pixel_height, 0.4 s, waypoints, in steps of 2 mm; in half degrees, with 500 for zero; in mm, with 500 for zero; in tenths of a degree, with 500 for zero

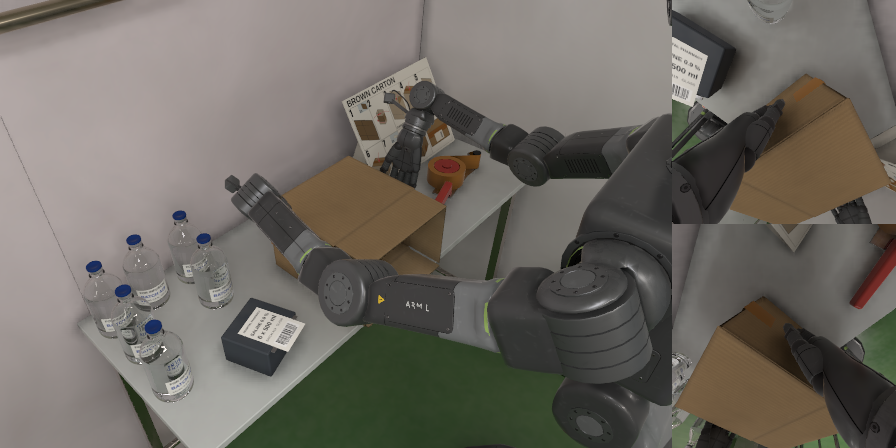R 90 760 1082, -65 30 -69, 21 95 22, 22, tips 56 104 74, 26 139 102, 5 142 113, -17 136 106, -40 124 84. L -62 760 922, 65 31 70, 21 -95 23, 22, tips 56 -104 75, 26 -138 103, 4 -145 111, -17 -138 105, -40 -123 85. Base. Camera 1705, -1 64 77, 100 2 0

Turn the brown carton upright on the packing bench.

R380177473499500501507t500500500i501505495m499511490r500509492l500500500 L310223473501500499507t500500500i500495494m501492491r500493493l500501500 B500500500
